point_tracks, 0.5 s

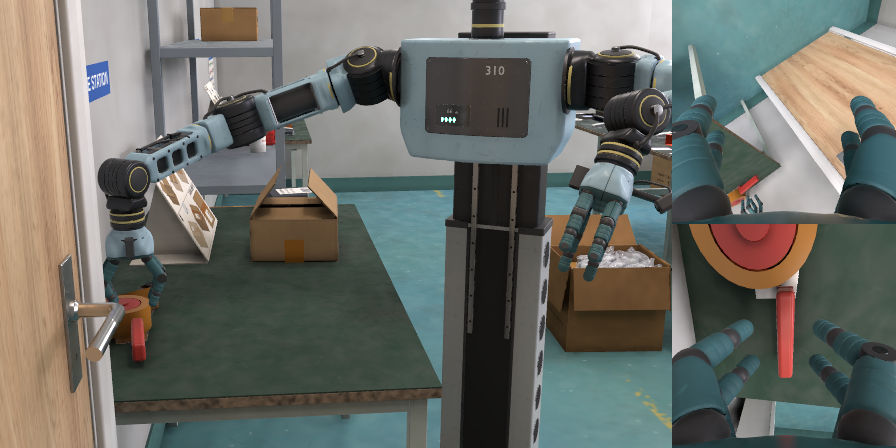R -364 134 1431, 1 97 25, 97 -8 25, 50, tips 19 -34 131, 19 32 131, -19 32 131, -19 -32 131. L 330 46 1079, -41 90 -14, -25 -26 -93, 112, tips 19 66 131, 19 -67 131, -19 -66 131, -19 66 131. Base. Camera 1328, -1 -97 -25
0: (127.7, 233.0, 1.401)
1: (112.7, 299.2, 1.423)
2: (152.9, 295.3, 1.440)
3: (0.019, -0.034, 0.131)
4: (0.019, 0.032, 0.131)
5: (-0.019, 0.032, 0.131)
6: (-0.019, -0.032, 0.131)
10: (609.7, 178.0, 1.096)
11: (579.9, 245.8, 1.018)
12: (576.4, 267.0, 1.141)
13: (0.019, 0.066, 0.131)
14: (0.019, -0.067, 0.131)
15: (-0.019, -0.066, 0.131)
16: (-0.019, 0.066, 0.131)
base: (0.000, 0.000, 0.000)

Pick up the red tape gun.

0: (130.5, 267.7, 1.418)
1: (117.0, 332.5, 1.440)
2: (153.3, 328.7, 1.456)
3: (0.019, -0.030, 0.131)
4: (0.019, 0.030, 0.131)
5: (-0.019, 0.030, 0.131)
6: (-0.019, -0.030, 0.131)
10: (609.5, 178.1, 1.096)
11: (579.7, 246.0, 1.017)
12: (576.2, 267.2, 1.140)
14: (0.019, -0.065, 0.130)
16: (-0.019, 0.066, 0.132)
